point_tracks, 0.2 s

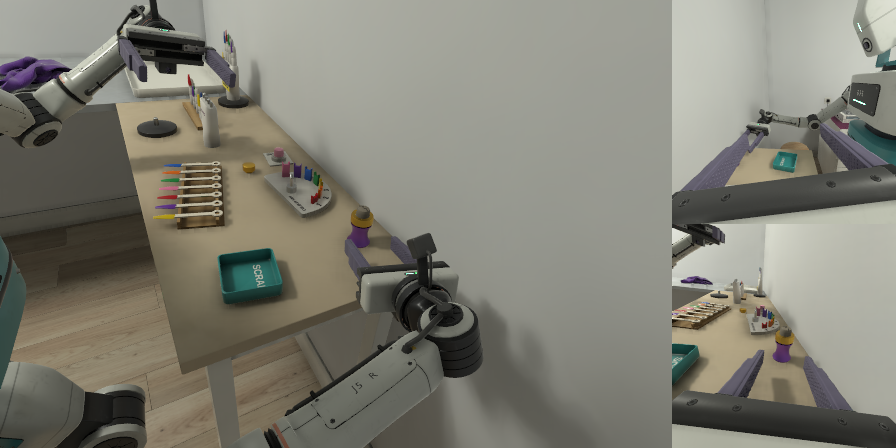R 63 39 637, -23 -33 92, 97 -5 23, 72. L -240 -243 610, 53 61 -58, -80 15 -58, 128. Base. Camera 437, 10 -81 -58
0: (399.4, 278.2, 0.528)
1: (346.2, 247.4, 0.627)
2: (397.2, 244.0, 0.648)
10: (167.8, 49.0, 0.680)
11: (137.7, 70.0, 0.567)
12: (231.5, 77.4, 0.653)
base: (0.000, 0.000, 0.000)

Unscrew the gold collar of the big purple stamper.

0: (399.2, 277.1, 0.531)
1: (346.5, 246.6, 0.631)
2: (397.2, 243.3, 0.652)
